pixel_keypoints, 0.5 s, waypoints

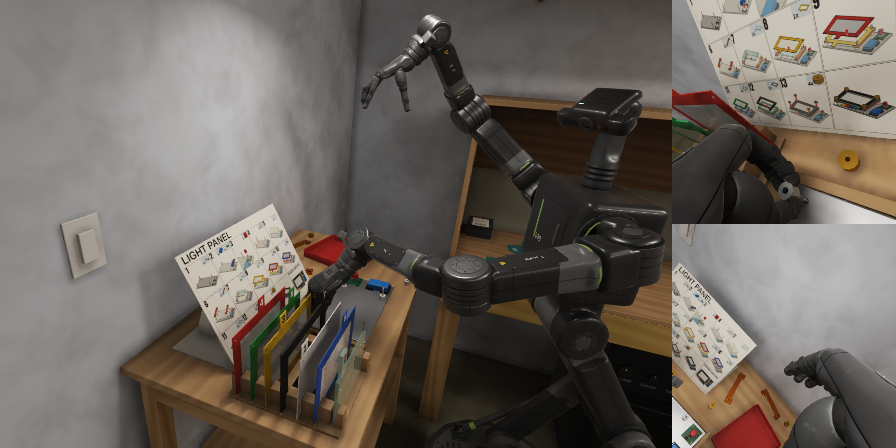R 141 -333 1065, -6 93 37, -99 -10 9, 96, tips 15 -12 123, 21 106 124, 4 106 125, -13 107 122, -28 104 102. L -44 228 1032, -10 91 41, 91 -8 40, 9, tips 15 -33 124, 24 -55 126, 6 -59 125, -10 -43 56, -22 -41 51. Base. Camera 656, 6 -93 -37

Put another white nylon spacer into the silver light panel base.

R554254500 L487574506486627504479630507t500492498i499504498m501504499r500501500l501501501 B500500500
